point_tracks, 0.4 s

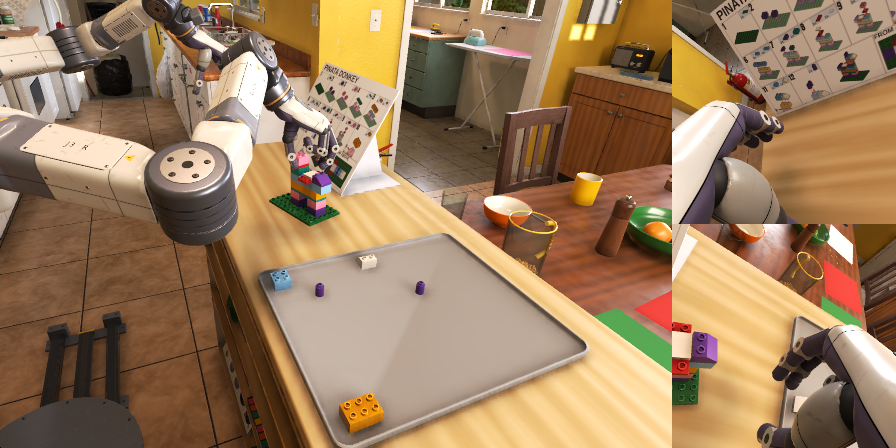R -55 -124 850, -4 86 50, 97 -8 21, 40, tips 15 20 125, 23 75 126, 6 74 125, -10 40 66, -22 39 60. L -301 -348 1075, -4 87 50, -69 33 -64, 96, tips 15 12 123, 21 -106 124, 4 -106 125, -13 -107 122, -28 -104 102. Camera 495, 4 -87 -50
0: (307.8, 100.6, 0.789)
1: (292.5, 161.6, 0.843)
2: (322.1, 160.2, 0.856)
3: (0.015, 0.020, 0.125)
4: (0.023, 0.075, 0.126)
5: (0.006, 0.074, 0.125)
6: (-0.010, 0.040, 0.066)
7: (-0.022, 0.039, 0.060)
10: (211.3, 34.3, 1.016)
11: (195.5, 88.7, 1.038)
12: (235.4, 82.9, 1.113)
13: (0.015, 0.012, 0.123)
14: (0.021, -0.106, 0.124)
15: (0.004, -0.106, 0.125)
16: (-0.013, -0.107, 0.122)
17: (-0.028, -0.104, 0.102)

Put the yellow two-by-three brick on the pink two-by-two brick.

0: (317.5, 122.7, 0.700)
1: (299.4, 187.4, 0.761)
2: (332.4, 189.9, 0.758)
4: (0.023, 0.074, 0.126)
6: (-0.010, 0.040, 0.065)
7: (-0.021, 0.039, 0.060)
